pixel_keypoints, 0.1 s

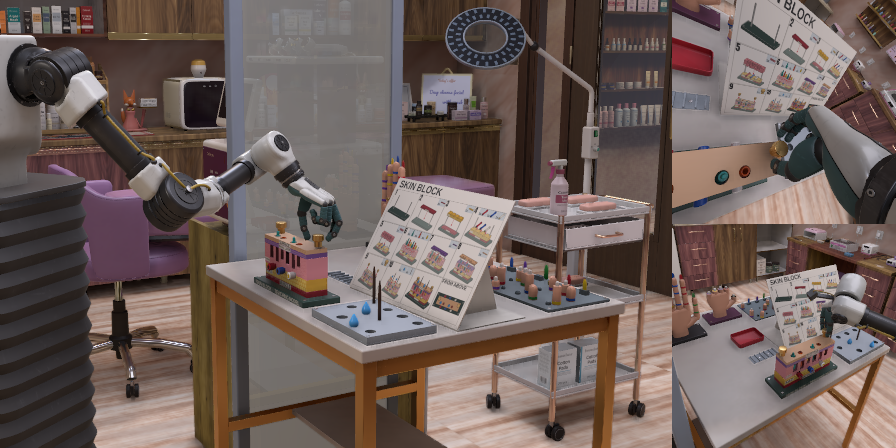R -41 24 2130, 0 98 19, 100 2 -10, 35, tips 14 22 125, 24 72 125, 6 72 125, -10 40 65, -21 39 59. Base. Camera 588, 0 -98 -19

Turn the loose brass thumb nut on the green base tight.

R482438499471516494493513506t500500500i500501499m500500500r500500501l500500501 B500500500
